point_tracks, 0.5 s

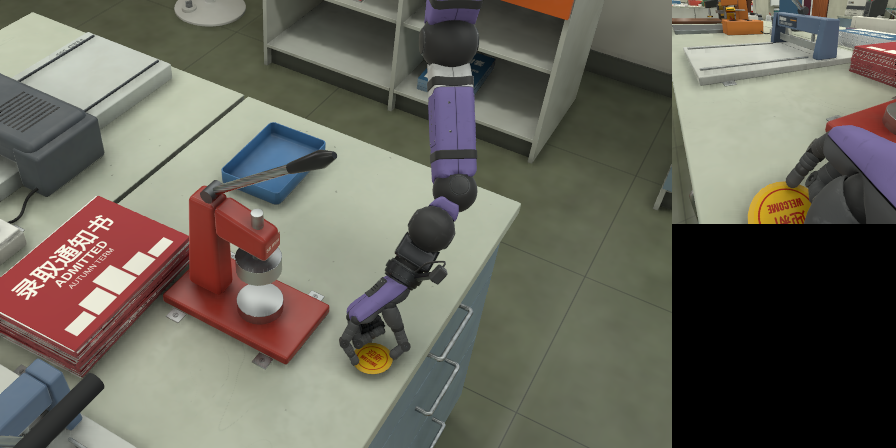R 63 223 1325, 8 98 16, -98 10 -17, 27, tips 16 15 111, 15 80 114, 7 33 70, -8 29 65, -17 31 57. Base. Camera 1083, 4 -73 -69
0: (368.5, 287.9, 1.306)
1: (387.3, 356.9, 1.329)
2: (359.7, 360.6, 1.321)
3: (0.016, 0.015, 0.111)
4: (0.015, 0.080, 0.114)
5: (0.007, 0.033, 0.070)
6: (-0.008, 0.029, 0.065)
7: (-0.017, 0.031, 0.057)
base: (0.000, 0.000, 0.000)

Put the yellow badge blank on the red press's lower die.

0: (369.4, 280.3, 1.294)
1: (384.0, 350.7, 1.316)
2: (364.9, 353.2, 1.310)
3: (0.016, 0.018, 0.111)
4: (0.015, 0.077, 0.113)
5: (0.007, 0.032, 0.070)
6: (-0.009, 0.029, 0.063)
7: (-0.016, 0.031, 0.057)
